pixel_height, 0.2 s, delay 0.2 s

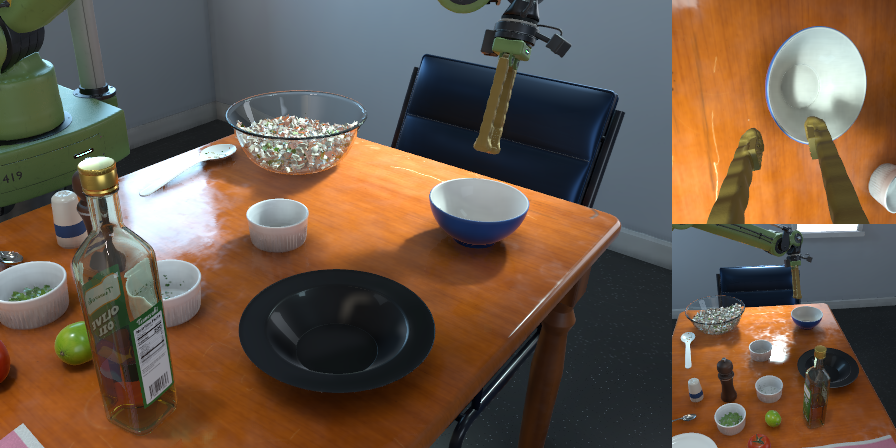R 245 396 980, -21 92 -34, -47 -40 -79, 40. Camera 523, 0 49 87, 100 0 0

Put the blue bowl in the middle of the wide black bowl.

R498153107499500499500
